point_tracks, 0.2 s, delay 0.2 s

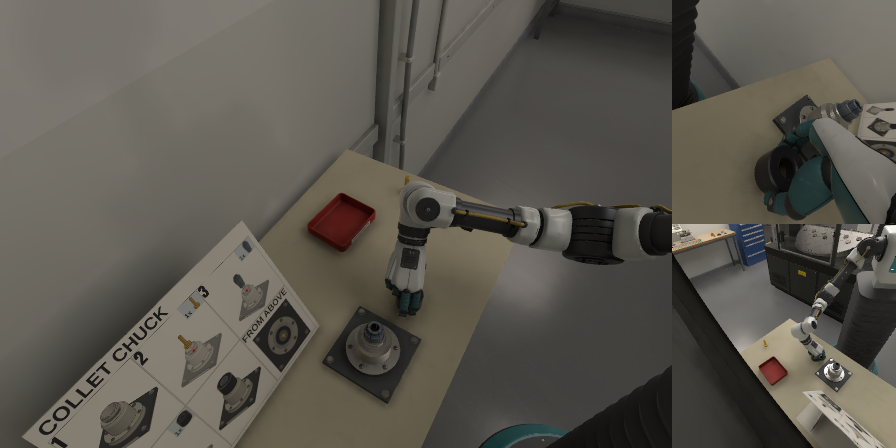R 161 159 891, 3 65 76, -23 74 -63, 53, tips 15 13 124, 24 80 125, 6 81 126, -10 43 56, -22 42 51. Base. Camera 815, -3 -65 -76
0: (414.9, 264.3, 0.800)
1: (410.4, 281.7, 0.914)
2: (406.4, 310.1, 0.868)
3: (0.015, 0.013, 0.124)
4: (0.024, 0.080, 0.125)
5: (0.006, 0.081, 0.126)
6: (-0.010, 0.043, 0.056)
7: (-0.022, 0.042, 0.051)
base: (0.000, 0.000, 0.000)

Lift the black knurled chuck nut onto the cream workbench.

0: (414.9, 265.8, 0.803)
1: (410.1, 285.9, 0.912)
2: (406.7, 308.3, 0.876)
3: (0.016, 0.025, 0.123)
4: (0.023, 0.074, 0.125)
5: (0.006, 0.074, 0.124)
6: (-0.010, 0.042, 0.056)
7: (-0.021, 0.041, 0.051)
